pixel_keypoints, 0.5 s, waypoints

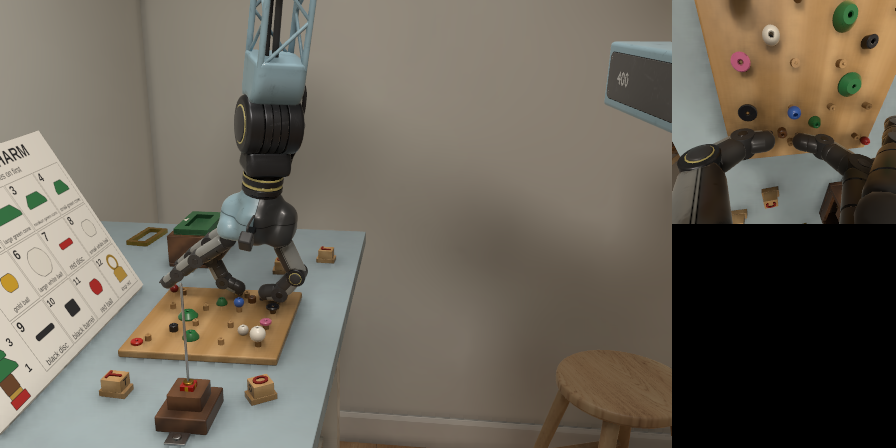R -133 110 1062, -14 90 42, -98 -19 8, 21, tips 0 -23 158, 30 125 156, 0 21 160, -30 125 156. Base. Camera 1261, 0 -95 -31

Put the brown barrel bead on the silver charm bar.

R421509502425614502403607502t500500500i500500500m500500500r500500500 B500500500
